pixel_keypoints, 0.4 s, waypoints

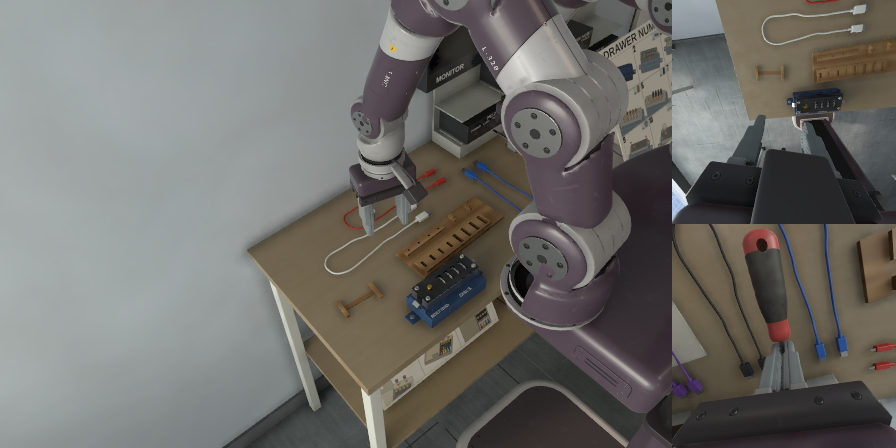R 425 -190 1306, 14 72 68, -87 41 -26, 5. L 84 -7 935, 11 68 73, 94 -31 15, 52. Base. Camera 940, -11 -68 -73

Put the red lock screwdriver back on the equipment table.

R680338528678398525672403527 L545413500
